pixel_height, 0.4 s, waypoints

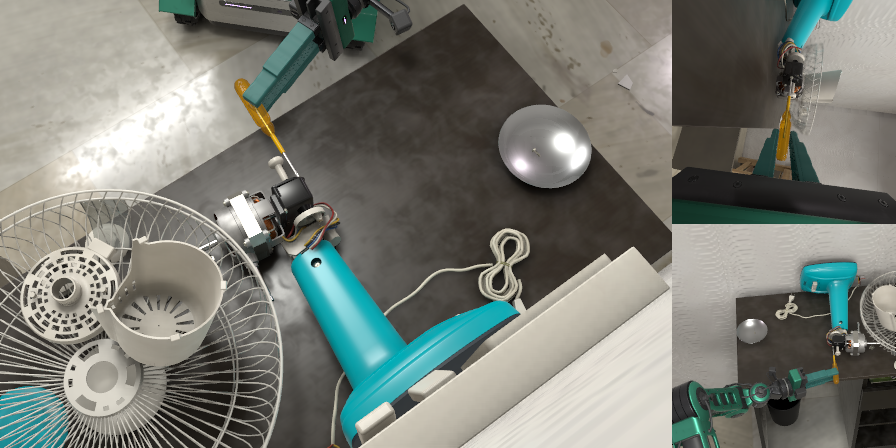R -103 850 484, -61 16 -78, -13 -99 -10, 20. Camera 901, 0 94 35, 100 0 0

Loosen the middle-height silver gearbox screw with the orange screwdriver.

R258101052493498512480
